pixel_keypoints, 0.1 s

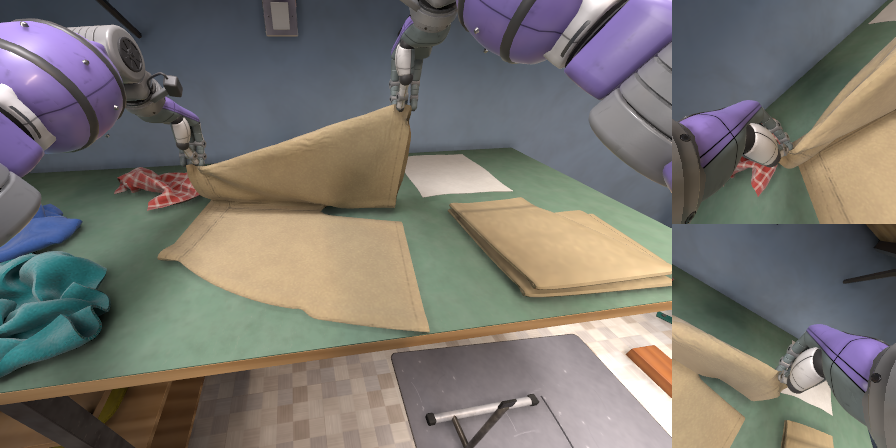R 118 -221 495, 0 82 57, -2 -57 82, 0, tips 14 47 121, 21 55 125, 4 55 125, -12 49 122. L -296 -130 561, 0 82 58, -4 58 -81, 0, tips 15 -52 119, 22 -55 125, 3 -51 123, -12 -49 122. Base. Head -8 35. Camera 354, 0 -82 -58

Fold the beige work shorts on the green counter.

R572201499t507529482i498476488m501488494r500501500 L340315500t505475484i497523488m501507497r500500500 B500500500 E500498
